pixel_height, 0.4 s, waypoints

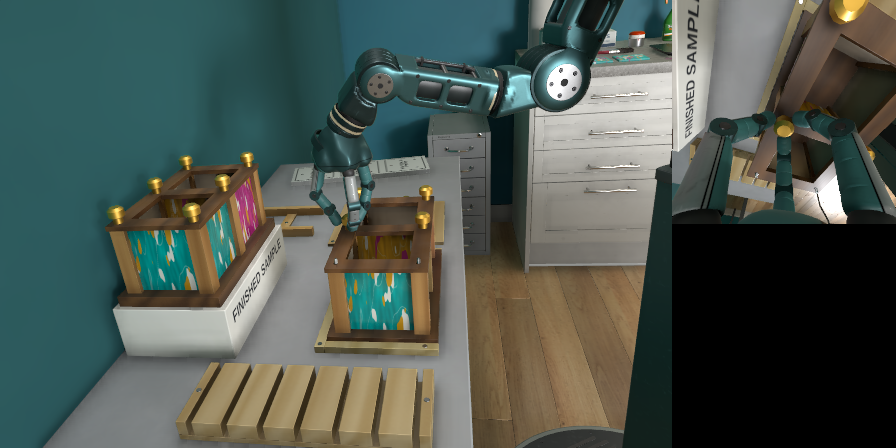R -19 370 858, 0 100 0, 95 0 -30, 25, tips 0 -21 152, 18 10 153, -18 10 153. Base. Camera 525, -4 40 91, 99 11 0

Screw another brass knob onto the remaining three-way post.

R348216155499578500481t500512495i485492492m514491492 B500500500
